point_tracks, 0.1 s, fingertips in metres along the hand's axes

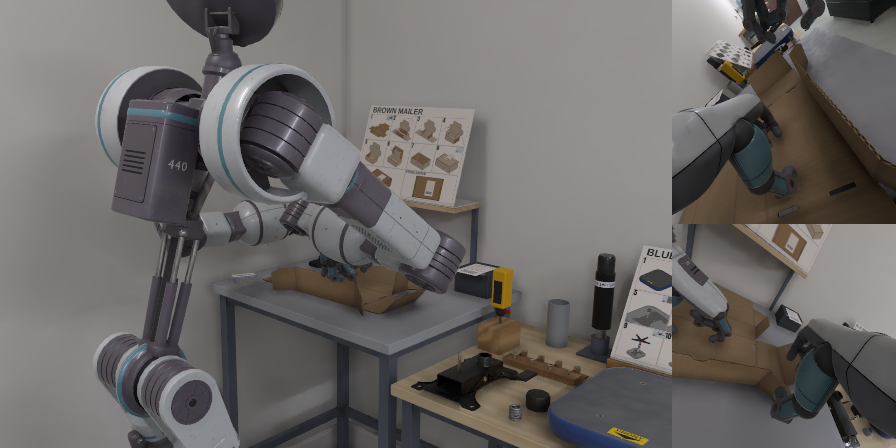R 47 143 1919, 21 93 31, 88 -32 35, 33, tips 23 21 138, 24 95 139, 9 54 93. L 11 188 2145, 9 96 28, -77 -11 63, 39, tips 23 -17 143, 22 -98 145, 8 -55 93. Base. Camera 637, 0 -98 -21
0: (342.8, 234.7, 1.882)
1: (343.6, 278.3, 1.910)
2: (360.4, 271.6, 1.929)
3 thumb: (0.023, 0.021, 0.138)
4 index: (0.024, 0.095, 0.139)
5 middle: (0.009, 0.054, 0.093)
10: (335.1, 247.2, 2.111)
11: (331.2, 282.6, 2.163)
12: (345.9, 285.9, 2.126)
13 thumb: (0.023, -0.017, 0.143)
14 index: (0.022, -0.098, 0.145)
15 middle: (0.008, -0.055, 0.093)
base: (0.000, 0.000, 0.000)

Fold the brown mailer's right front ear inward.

0: (345.1, 234.5, 1.865)
1: (345.8, 278.7, 1.890)
2: (362.9, 272.1, 1.909)
3 thumb: (0.023, 0.021, 0.137)
5 middle: (0.008, 0.054, 0.093)
10: (335.2, 255.6, 2.118)
11: (331.2, 291.0, 2.168)
12: (345.3, 294.1, 2.133)
13 thumb: (0.025, -0.018, 0.144)
14 index: (0.022, -0.093, 0.146)
